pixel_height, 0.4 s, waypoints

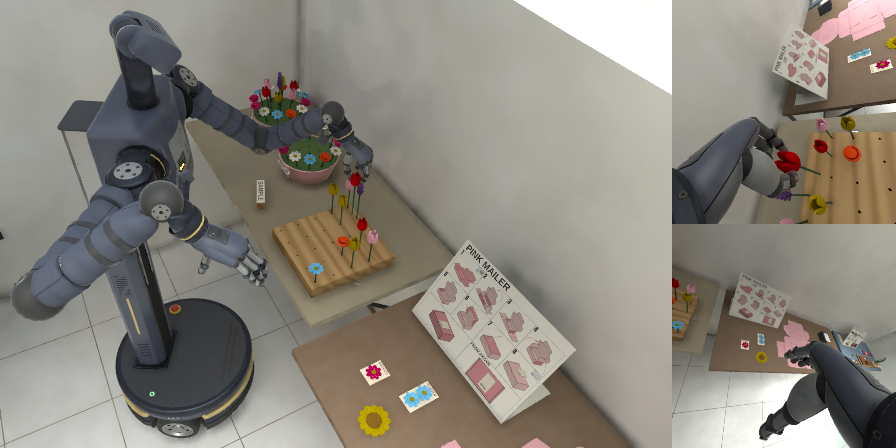R -154 825 686, 0 100 0, 100 0 0, 96, tips 15 -12 123, 21 106 124, 4 106 125, -13 107 122, -28 104 102. L 136 1057 1281, 0 100 0, -91 0 42, 17, tips 15 -24 124, 16 -66 125, 7 -45 63, -10 -42 56, -22 -42 51. Base. Camera 1321, 5 70 71, 100 -7 0

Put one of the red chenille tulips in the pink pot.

R231270496500500500500t500500500 L347151326501501498485t500489498i501510498m500501500r500500500l500500500 B500500500
